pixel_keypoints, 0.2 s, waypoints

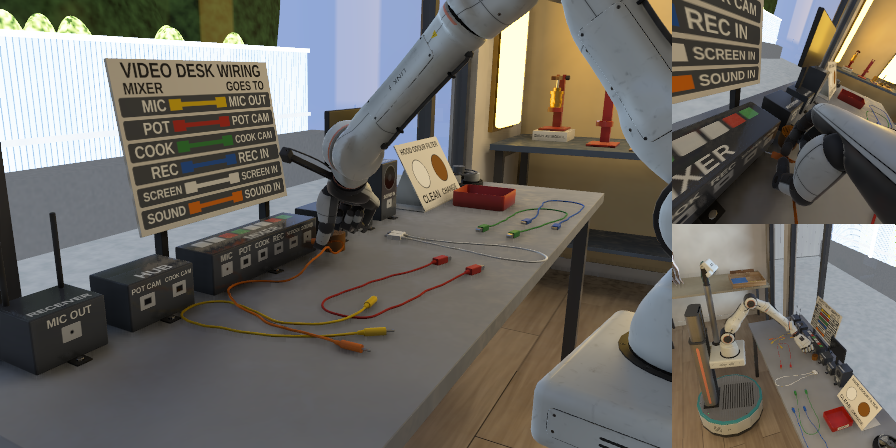R -26 42 1210, -27 86 43, 26 -37 89, 0, tips 25 53 154, 27 77 157, 9 64 89, -15 61 79, -31 59 72. Base. Camera 372, 0 -97 -25

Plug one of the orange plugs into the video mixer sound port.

R502452498485531501489525500t504520489i503483489m500500500r500500500l501500500 B500500500
